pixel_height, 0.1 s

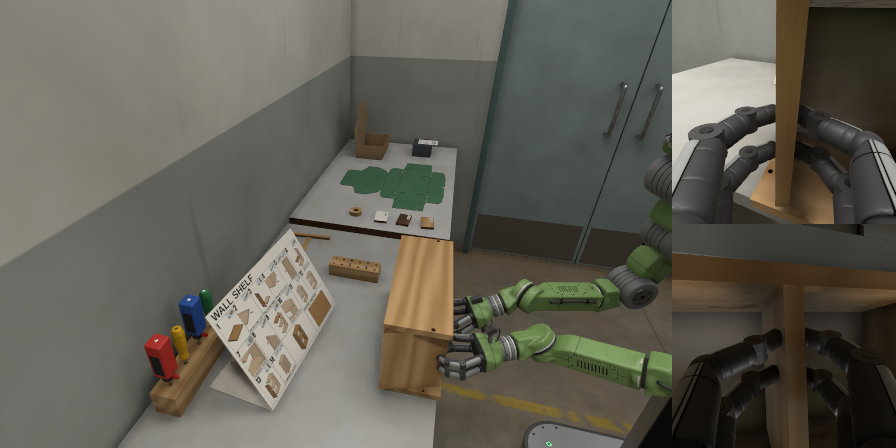R 293 842 858, -93 36 -3, 2 -1 -100, 9, tips 19 -7 143, 18 18 146, -18 15 146, -18 -10 144. L 255 801 692, -99 14 -7, -7 -1 100, 9, tips 18 14 146, 18 -11 144, -18 -11 144, -18 13 145. Base. Camera 916, 0 51 86, 100 1 0

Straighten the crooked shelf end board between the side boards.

R439320068501500499491t500527480i500449462m500451462r500544464 L438363114499497500491t500463476i500543465m500543466r500452463 B500500500
